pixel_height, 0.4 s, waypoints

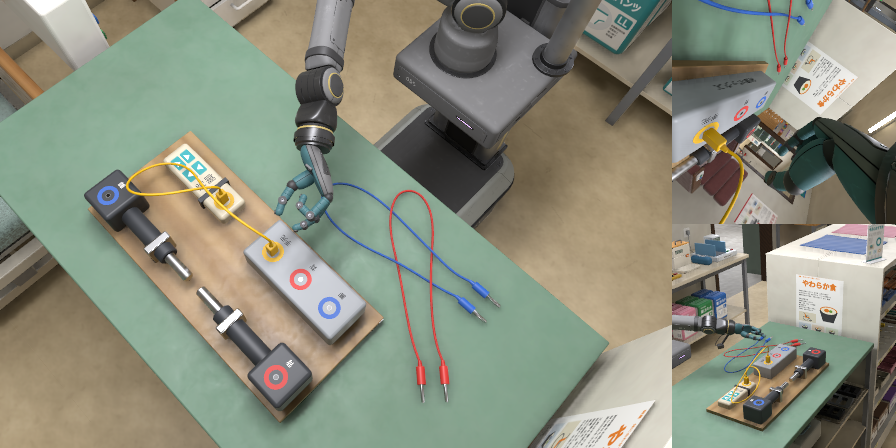R -64 820 361, -67 23 -70, 73 6 -68, 15, tips 13 20 104, 13 59 105, 6 37 62. Base. Camera 996, 1 92 39, 100 -1 0

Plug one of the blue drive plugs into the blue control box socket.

R359197255493523470499t500500500i500501500m500500500 B500500500
